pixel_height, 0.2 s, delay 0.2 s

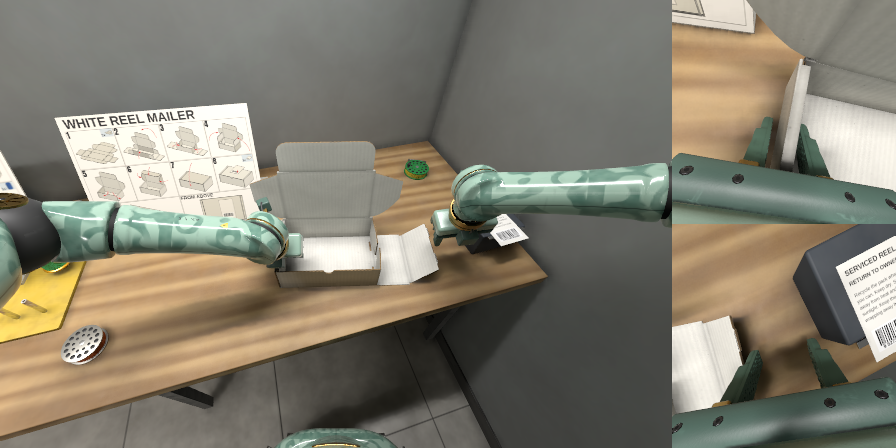R 271 502 377, 16 95 26, 98 -18 3, 56. L -126 547 372, 0 88 47, 100 -1 2, 29. Base. Head 0 50. Camera 569, 0 77 64, 100 0 0

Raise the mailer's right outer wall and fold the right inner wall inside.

R425241049514499510500 L284252011502500501500 B500500500
